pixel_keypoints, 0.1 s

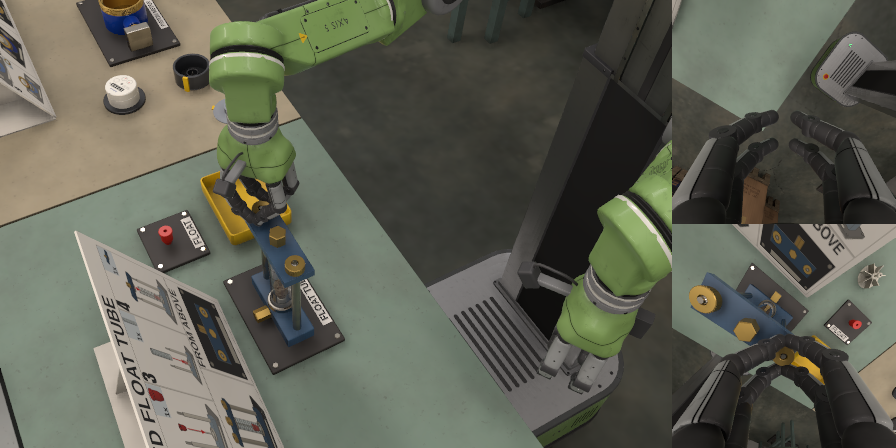R -101 -24 978, -2 60 80, -93 -31 21, 0, tips 19 -4 146, 18 7 147, -18 1 145, -18 -7 147. L 268 158 840, -5 61 79, 47 -68 56, 12, tips 18 14 146, 18 -14 146, -18 -14 146, -18 14 146. Base. Camera 962, 2 -61 -79

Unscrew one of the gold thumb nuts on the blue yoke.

R419380500431476500418468500t499504497i500490495m500495496r500509495 L763620500732685500724717500t500500500i500500500m500500500r500500500 B500500500
